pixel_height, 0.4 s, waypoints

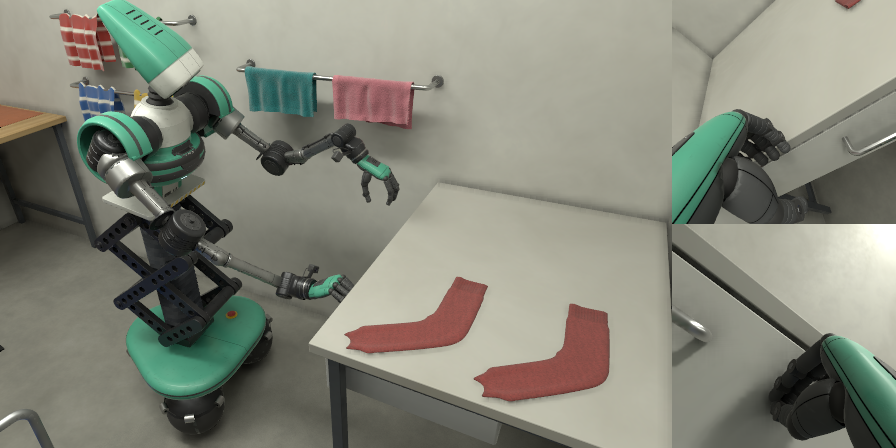R 33 874 1085, 79 48 -39, 43 -88 -21, 0, tips 14 37 123, 21 46 123, 4 45 123, -12 49 121, -27 53 109. L 105 715 1383, 6 100 -2, -92 6 39, 50, tips 15 -14 124, 21 -79 125, 4 -79 125, -12 -80 122, -27 -82 110. Base. Camera 976, -2 50 87, 100 4 0

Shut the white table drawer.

R353301101501500503500t500503499i502507502m500504501r500502501 L378199259500500500501t500500500i500500500m500500500r500500500l500500500 B500500500
